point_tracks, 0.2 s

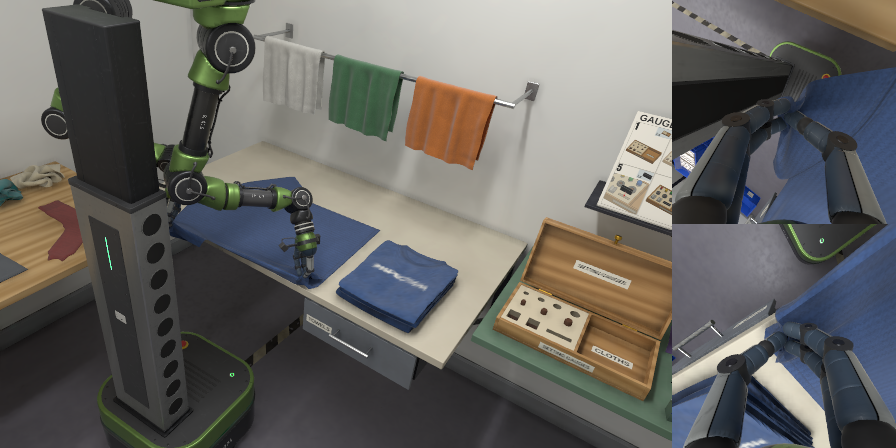R -101 153 1621, -8 84 53, -48 -50 72, 0, tips 0 -6 146, 12 8 147, -12 8 148. L -572 -8 1746, -29 93 22, 21 -16 96, 0, tips 0 9 145, 12 -2 146, -12 -3 146. Base. Camera 1854, 8 -84 -53
0: (305.1, 240.1, 1.557)
1: (304.7, 273.1, 1.614)
2: (301.9, 269.6, 1.628)
3: (0.000, -0.006, 0.146)
4: (0.012, 0.008, 0.147)
5: (-0.012, 0.008, 0.148)
10: (175.4, 187.3, 1.720)
11: (169.1, 220.1, 1.756)
12: (166.0, 221.0, 1.737)
13: (0.000, 0.009, 0.145)
14: (0.012, -0.002, 0.146)
15: (-0.012, -0.003, 0.146)
base: (0.000, 0.000, 0.000)

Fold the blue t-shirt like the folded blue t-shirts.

0: (307.3, 235.9, 1.560)
1: (306.7, 269.0, 1.616)
2: (304.1, 265.5, 1.631)
3: (0.000, 0.026, 0.125)
4: (0.012, -0.018, 0.133)
5: (-0.012, -0.018, 0.133)
10: (180.2, 176.1, 1.719)
11: (173.5, 209.1, 1.755)
12: (170.4, 209.9, 1.735)
13: (0.000, -0.019, 0.127)
14: (0.012, 0.021, 0.133)
15: (-0.012, 0.018, 0.133)
